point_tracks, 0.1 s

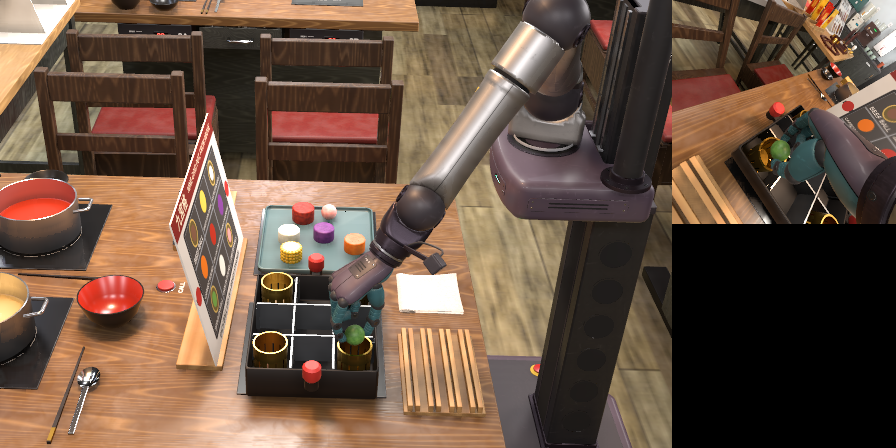R 31 177 1496, -3 84 54, -91 20 -36, 17, tips 15 24 124, 15 70 125, 6 43 69, -10 40 62, -22 40 56. Base. Camera 1060, 3 -84 -54
0: (356.9, 271.3, 1.431)
1: (364.2, 328.2, 1.502)
2: (343.8, 333.8, 1.489)
3: (0.015, 0.024, 0.124)
4: (0.015, 0.070, 0.125)
5: (0.006, 0.043, 0.069)
6: (-0.010, 0.040, 0.062)
7: (-0.022, 0.040, 0.056)
base: (0.000, 0.000, 0.000)

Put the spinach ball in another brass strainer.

0: (356.1, 276.8, 1.436)
1: (362.4, 333.6, 1.506)
2: (344.1, 338.6, 1.494)
3: (0.015, 0.027, 0.125)
4: (0.016, 0.068, 0.125)
5: (0.006, 0.043, 0.070)
7: (-0.021, 0.039, 0.056)
